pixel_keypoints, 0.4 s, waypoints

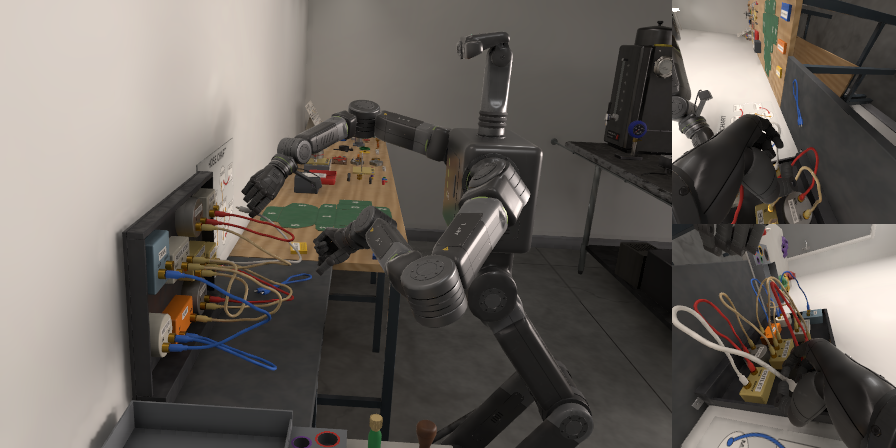R -223 -21 1532, -67 74 10, 5 19 -98, 0, tips 17 36 106, 21 53 108, 7 45 63, -11 43 56, -22 42 51. L -47 107 1443, -75 62 22, -3 30 -95, 13, tips 17 -28 106, 17 -67 108, 6 -43 74, -10 -40 66, -21 -39 60. Base. Camera 1513, 4 -95 -29

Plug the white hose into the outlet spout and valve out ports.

R436431474404482477402484471t501510495i500490494m500500501r500500500l500500500 L517520499479571497480561502t500500500i500500500m499500501r500500500l500500500 B500500500
